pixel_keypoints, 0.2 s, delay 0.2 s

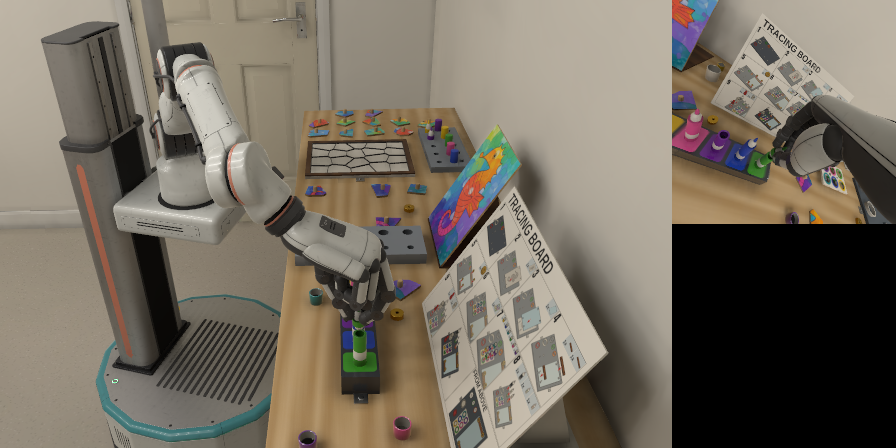R 33 137 958, 13 87 48, 98 -5 -17, 5, tips 22 53 177, 34 78 178, 9 80 178, -15 61 80, -31 60 73. Base. Camera 766, -2 -86 -52

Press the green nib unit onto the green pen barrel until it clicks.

R516535515516633507528633508t500509498i499496499m500493497r500500500l501500500 B500500500
